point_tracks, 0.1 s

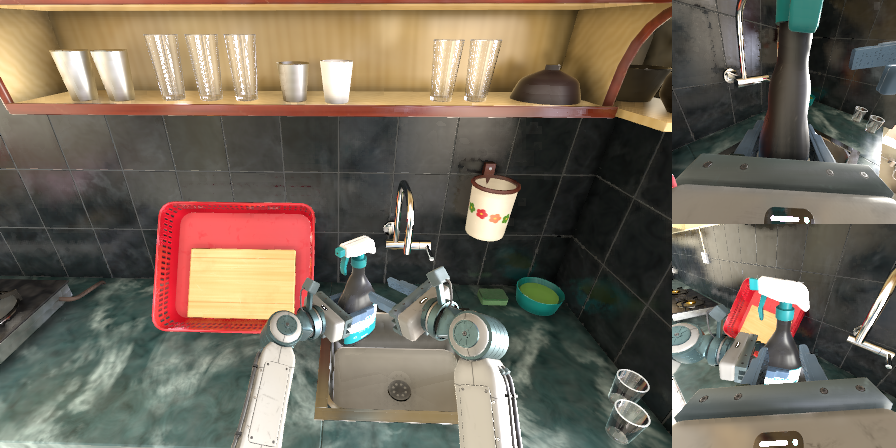R 98 135 696, -58 -19 79, 76 -46 46, 44. L 54 183 798, 78 -14 62, 62 38 -69, 56. Head 2 29. Camera 960, 0 -87 -49
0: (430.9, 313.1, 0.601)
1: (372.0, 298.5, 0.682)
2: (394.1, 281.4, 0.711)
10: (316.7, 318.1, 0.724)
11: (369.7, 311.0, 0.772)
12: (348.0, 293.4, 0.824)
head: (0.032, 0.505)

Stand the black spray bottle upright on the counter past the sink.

0: (425.7, 299.1, 0.599)
1: (367.0, 290.0, 0.680)
2: (389.5, 276.5, 0.713)
10: (316.5, 317.9, 0.722)
11: (368.7, 309.7, 0.773)
12: (348.9, 293.7, 0.820)
